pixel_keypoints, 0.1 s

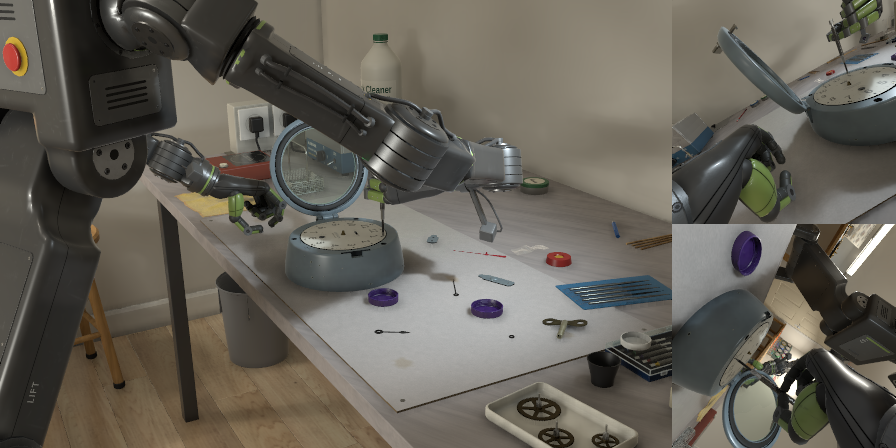R 70 -67 1406, -47 -12 87, -86 27 -43, 0, tips 18 36 107, 19 52 108, 7 45 63, -10 43 56, -22 42 51. L -128 14 1585, 40 89 22, -86 45 -23, 3, tips 17 -34 107, 18 -60 107, 6 -43 74, -10 -40 66, -21 -39 59. Base. Camera 554, -4 -94 -33

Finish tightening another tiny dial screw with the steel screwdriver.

R580449501t501512495i504484485m500500500r500500499l501499501 L405424500425514500438504500t500500500i500500500m500500499r500500500l500500500
